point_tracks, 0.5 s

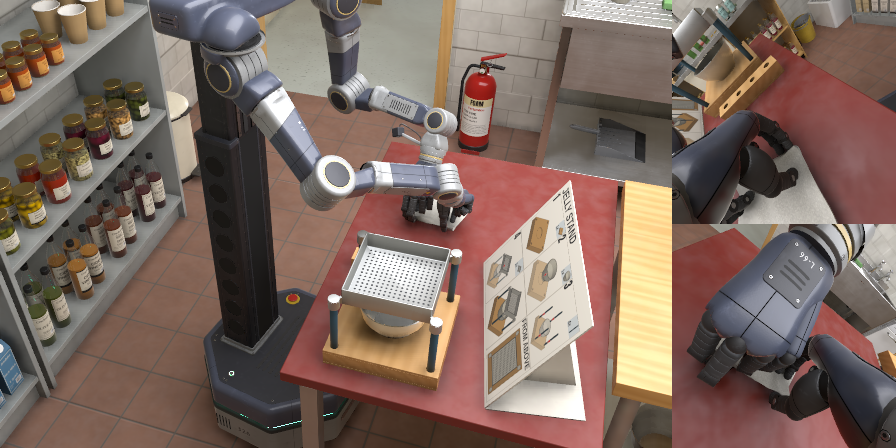R 280 -5 1860, 1 77 64, 43 -59 69, 25, tips 16 26 125, 24 66 125, 6 66 125, -10 40 66, -21 39 60. L 199 -31 1893, 1 77 64, 43 -58 69, 25, tips 15 -26 124, 24 -66 125, 6 -67 125, -10 -40 66, -21 -39 60. Base. Camera 1205, 0 -77 -64
0: (450.3, 182.7, 1.783)
1: (443.2, 226.2, 1.845)
2: (449.0, 215.7, 1.876)
3: (0.016, 0.026, 0.125)
4: (0.024, 0.066, 0.125)
5: (0.006, 0.066, 0.125)
6: (-0.010, 0.040, 0.066)
7: (-0.021, 0.039, 0.060)
10: (415.5, 172.9, 1.816)
11: (415.6, 206.0, 1.908)
12: (409.3, 216.0, 1.877)
13: (0.015, -0.026, 0.124)
14: (0.024, -0.066, 0.125)
15: (0.006, -0.067, 0.125)
16: (-0.010, -0.040, 0.066)
17: (-0.021, -0.039, 0.060)
base: (0.000, 0.000, 0.000)

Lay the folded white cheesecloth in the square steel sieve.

0: (451.5, 181.5, 1.788)
1: (445.4, 222.9, 1.855)
2: (448.9, 216.5, 1.874)
3: (0.015, 0.035, 0.125)
4: (0.024, 0.056, 0.125)
5: (0.006, 0.058, 0.125)
10: (416.6, 172.2, 1.821)
11: (415.5, 206.8, 1.909)
12: (411.4, 213.4, 1.888)
13: (0.015, -0.033, 0.124)
14: (0.024, -0.055, 0.126)
15: (0.006, -0.057, 0.125)
17: (-0.021, -0.039, 0.059)
